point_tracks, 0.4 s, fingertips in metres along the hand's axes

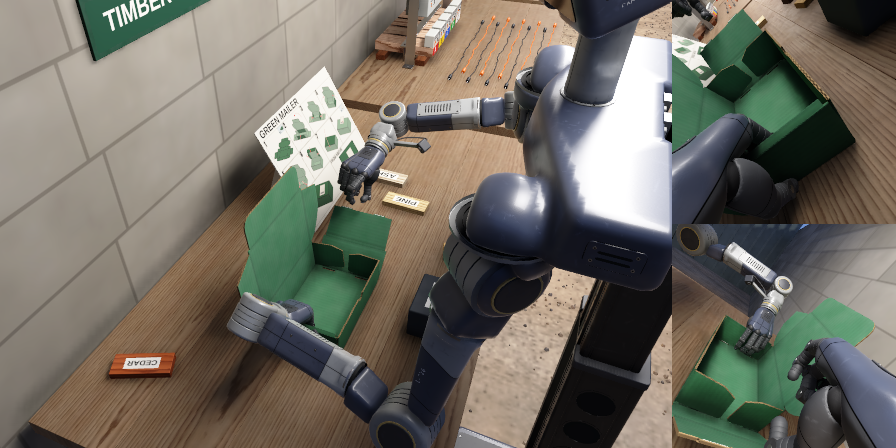R 47 -44 1272, -26 94 23, -47 9 -88, 26, tips 16 19 106, 16 76 108, 6 44 74, -10 40 66, -21 38 60. L -73 245 1129, 3 74 67, -42 61 -67, 4, tips 15 -37 123, 22 -56 125, 4 -56 122, -12 -58 120, -27 -56 109. Base. Camera 1767, -1 -78 -63
0: (369.5, 154.1, 1.244)
1: (359.7, 203.6, 1.292)
2: (350.9, 204.8, 1.252)
3 thumb: (0.016, 0.019, 0.106)
4 index: (0.016, 0.076, 0.108)
5 middle: (0.006, 0.044, 0.074)
6 ring: (-0.010, 0.040, 0.066)
7 little: (-0.021, 0.038, 0.060)
10: (295.1, 304.5, 1.049)
11: (296.7, 346.6, 1.121)
12: (302.0, 337.8, 1.137)
13 thumb: (0.015, -0.037, 0.123)
14 index: (0.022, -0.056, 0.125)
15 middle: (0.004, -0.056, 0.122)
16 ring: (-0.012, -0.058, 0.120)
17 little: (-0.027, -0.056, 0.109)
base: (0.000, 0.000, 0.000)

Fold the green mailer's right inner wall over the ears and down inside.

0: (369.9, 150.9, 1.245)
1: (360.8, 200.4, 1.295)
2: (351.7, 201.8, 1.254)
3 thumb: (0.017, 0.018, 0.107)
6 ring: (-0.010, 0.040, 0.065)
7 little: (-0.021, 0.039, 0.060)
10: (295.0, 306.5, 1.052)
11: (297.1, 347.7, 1.125)
12: (301.6, 340.3, 1.138)
13 thumb: (0.015, -0.056, 0.115)
14 index: (0.020, -0.048, 0.121)
15 middle: (0.004, -0.048, 0.118)
16 ring: (-0.012, -0.059, 0.120)
17 little: (-0.027, -0.055, 0.109)
